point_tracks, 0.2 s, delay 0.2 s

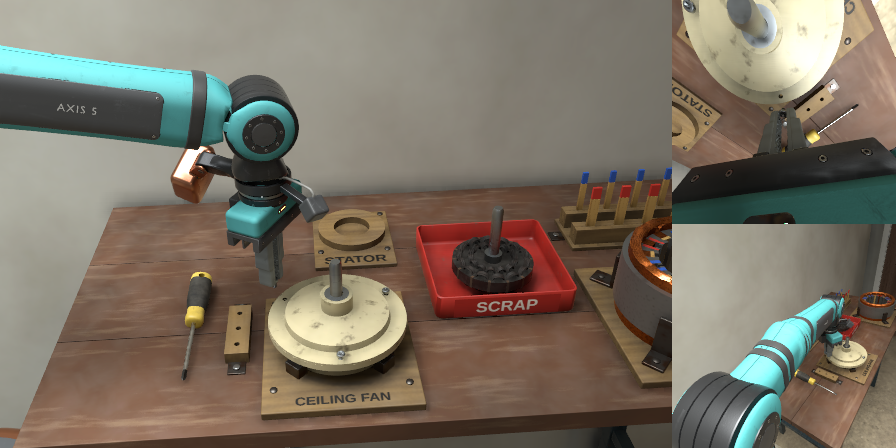R -87 65 919, 2 84 54, -45 49 -75, 9. Camera 639, -3 -84 -53
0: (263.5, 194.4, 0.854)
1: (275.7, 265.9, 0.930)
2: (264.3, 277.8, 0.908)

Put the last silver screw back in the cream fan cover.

0: (271.9, 200.5, 0.854)
1: (281.9, 273.7, 0.926)
2: (274.3, 281.9, 0.911)
